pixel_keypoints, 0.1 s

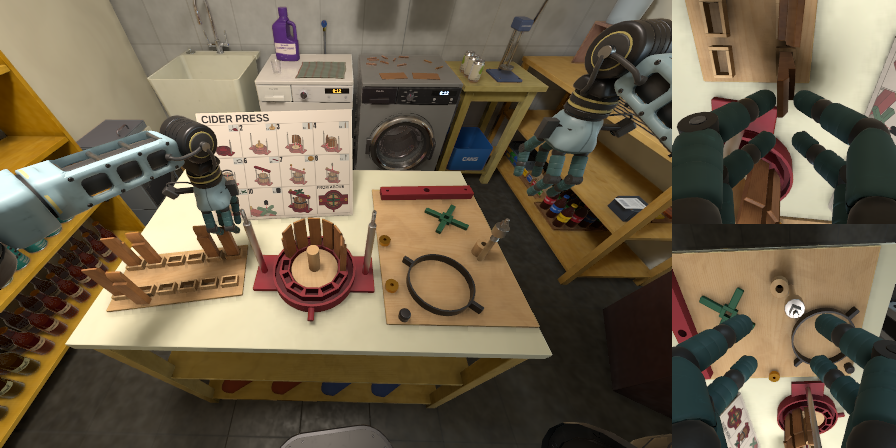R 397 -88 516, -1 68 74, -5 73 -68, 45, tips 19 -30 131, 19 30 131, -19 30 131, -19 -30 131. L -253 2 611, 0 67 74, -15 -73 66, 12, tips 19 14 131, 19 -14 131, -19 -14 131, -19 14 131. Base. Head -6 48. Camera 1426, 0 -67 -74

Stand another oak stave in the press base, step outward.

R739346500691419496704446504t500499500i500500500m500500500r500500500 L376447517394499510394510519t500496500i500505500m500504500r500496500 B500500500
